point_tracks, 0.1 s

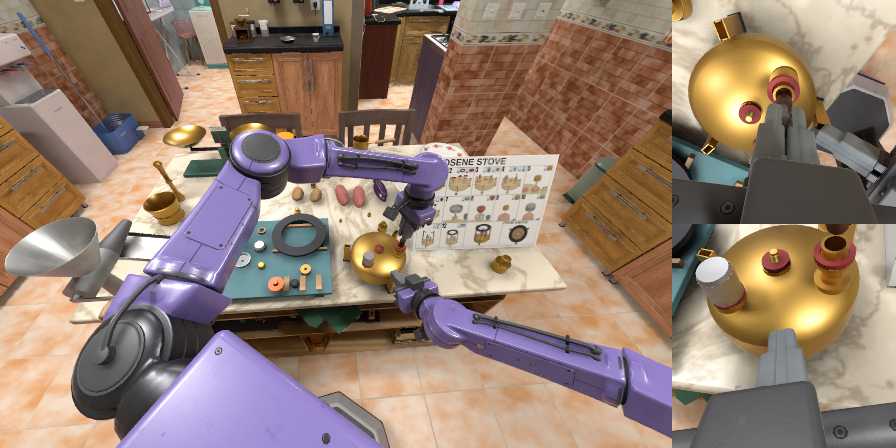R 167 147 679, -27 -25 93, 95 -25 21, 0. L 192 25 674, 0 66 76, 41 69 -60, 6. Base. Head 31 49. Camera 702, 0 -66 -75
0: (420.5, 298.9, 0.567)
1: (391.5, 276.7, 0.677)
2: (397.9, 274.6, 0.681)
10: (415.2, 200.8, 0.583)
11: (407.3, 235.6, 0.666)
12: (401.7, 228.9, 0.681)
base: (0.000, 0.000, 0.000)
head: (0.541, 0.855)

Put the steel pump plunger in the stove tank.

0: (419.4, 299.5, 0.575)
1: (391.0, 278.2, 0.685)
2: (397.3, 276.1, 0.689)
10: (414.2, 202.5, 0.591)
11: (405.8, 236.0, 0.675)
12: (401.7, 230.9, 0.687)
head: (0.539, 0.855)
